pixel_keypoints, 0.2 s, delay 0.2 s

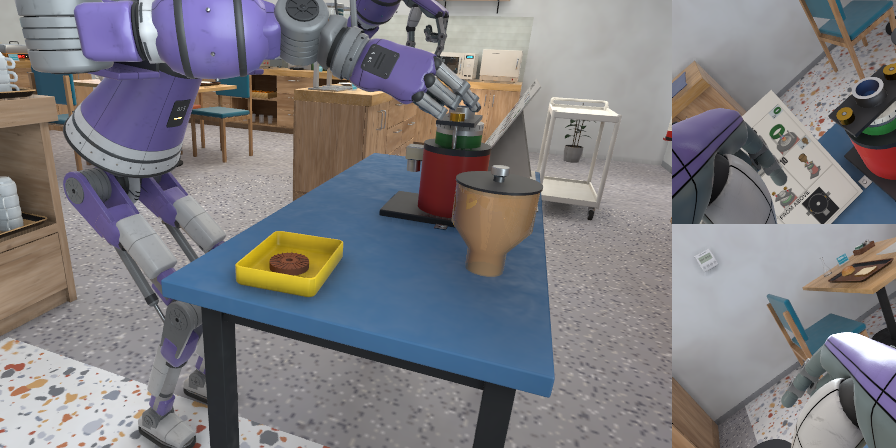R 157 -163 626, 76 35 55, 45 32 -83, 32, tips 15 14 124, 15 80 126, 6 44 74, -10 41 66. L 208 -401 1098, -4 94 34, -83 -22 51, 28, tips 15 -17 124, 15 -77 125, 6 -44 74, -10 -40 66. Base. Camera 1057, 4 -94 -34

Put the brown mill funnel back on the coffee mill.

R531379511590396509618409505t499500500i500500500m500499499r500500500 L593158499579241498596242501t500500500i500499500m500500500r500500500 B500500500
